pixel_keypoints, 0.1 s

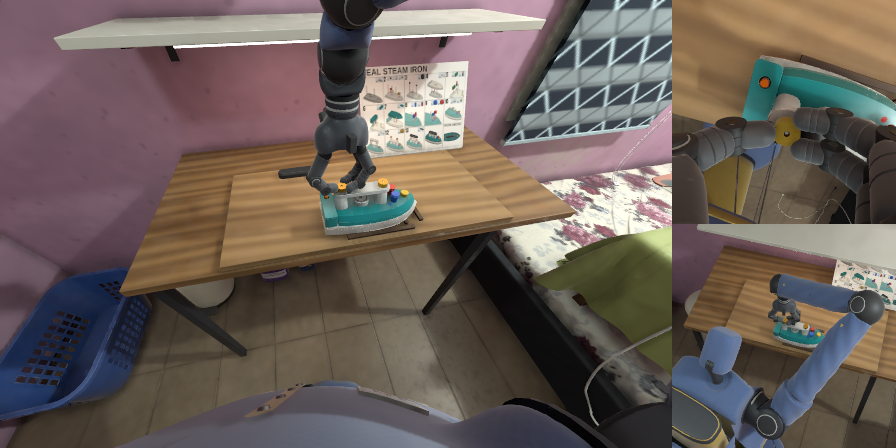R 11 -84 539, 0 67 75, 90 -32 29, 13, tips 0 -19 158, 15 17 160, -15 17 160. Base. Head 3 48. Camera 479, 0 -67 -75

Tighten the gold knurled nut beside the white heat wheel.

R504377501499447510508446493t500504498i500495498m500495498 B500500500 E500500
